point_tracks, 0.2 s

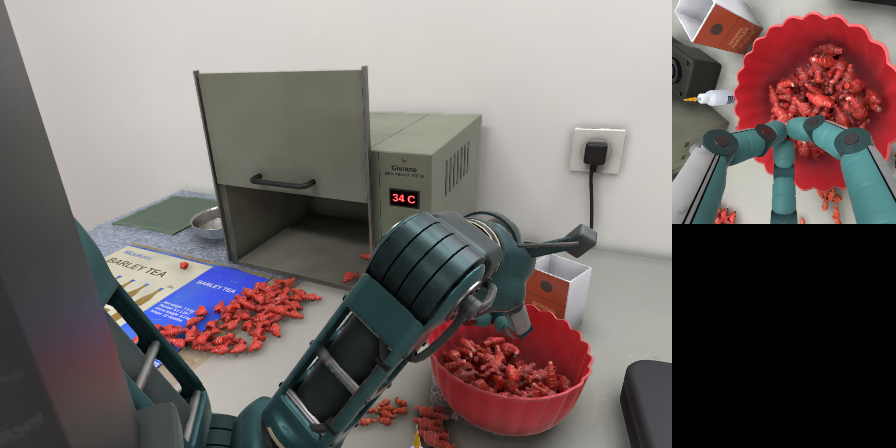R 181 104 530, 37 56 74, -44 81 -39, 3, tips 0 -6 152, 10 6 152, -9 5 153. Camera 441, -7 -92 -40
0: (477.1, 261.7, 0.441)
1: (495.2, 304.6, 0.535)
2: (489.2, 322.0, 0.526)
3: (0.000, -0.006, 0.152)
4: (0.010, 0.006, 0.152)
5: (-0.009, 0.005, 0.153)

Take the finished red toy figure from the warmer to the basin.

0: (476.3, 276.3, 0.448)
1: (494.0, 317.1, 0.541)
2: (488.8, 332.5, 0.533)
3: (0.000, -0.005, 0.151)
4: (0.004, 0.003, 0.149)
5: (-0.003, 0.003, 0.150)
